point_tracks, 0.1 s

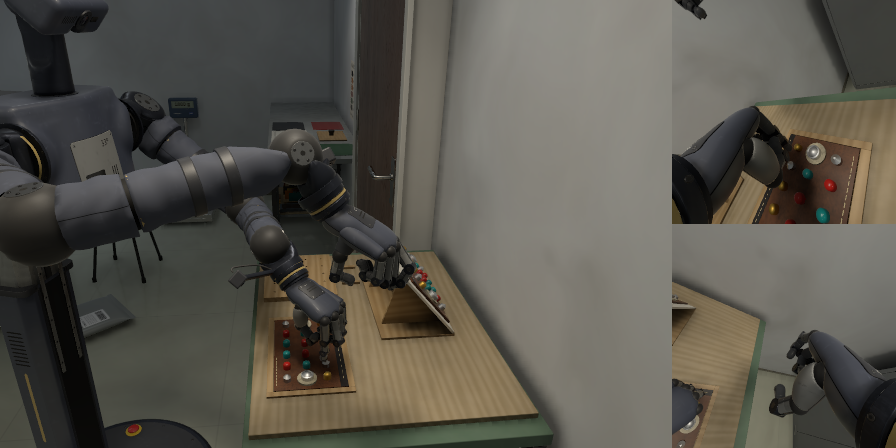R 49 95 733, -1 92 39, 98 9 -18, 28, tips 16 17 107, 16 77 108, 6 43 74, -10 40 66, -21 39 59. L -23 234 905, 15 95 26, -76 -6 65, 0, tips 21 -44 80, 17 -48 124, 6 -44 75, -10 -40 66, -22 -39 60. Base. Camera 625, 1 -92 -39
0: (372.3, 211.7, 0.686)
1: (352.7, 286.6, 0.737)
2: (385.5, 290.3, 0.728)
3: (0.016, 0.017, 0.107)
4: (0.016, 0.077, 0.108)
5: (0.006, 0.043, 0.074)
6: (-0.010, 0.040, 0.066)
7: (-0.021, 0.039, 0.059)
10: (311.4, 292.1, 0.874)
11: (318.3, 352.1, 0.912)
12: (326.6, 354.6, 0.899)
13: (0.021, -0.044, 0.080)
14: (0.017, -0.048, 0.124)
15: (0.006, -0.044, 0.075)
16: (-0.010, -0.040, 0.066)
17: (-0.022, -0.039, 0.060)
base: (0.000, 0.000, 0.000)

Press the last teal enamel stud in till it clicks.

0: (372.4, 211.9, 0.687)
1: (352.7, 286.8, 0.738)
2: (385.7, 290.5, 0.729)
3: (0.016, 0.017, 0.106)
7: (-0.021, 0.039, 0.058)
10: (301.2, 285.7, 0.892)
11: (308.3, 344.7, 0.930)
12: (316.3, 347.0, 0.917)
13: (0.021, -0.044, 0.081)
14: (0.017, -0.049, 0.125)
